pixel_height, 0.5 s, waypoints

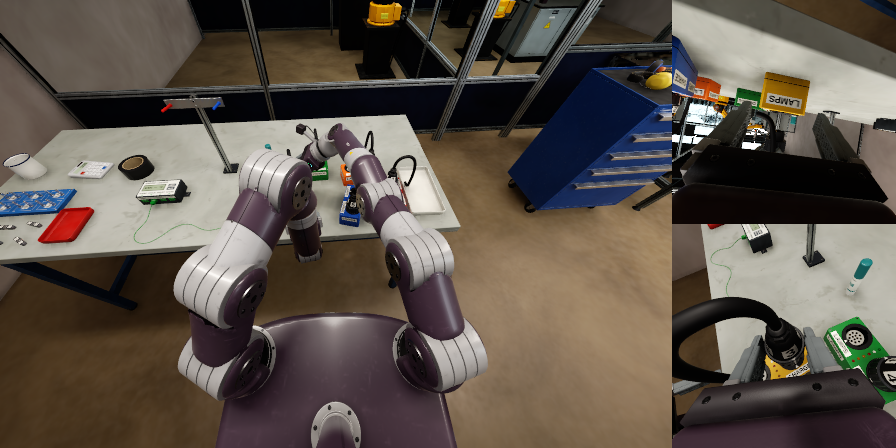R -154 538 621, -76 64 12, 16 0 99, 54. L -117 626 473, -20 49 84, -97 2 -24, 87. Camera 696, 0 82 58, 100 0 0

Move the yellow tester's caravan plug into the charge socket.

R293173137500500500490 L300212048500498499500
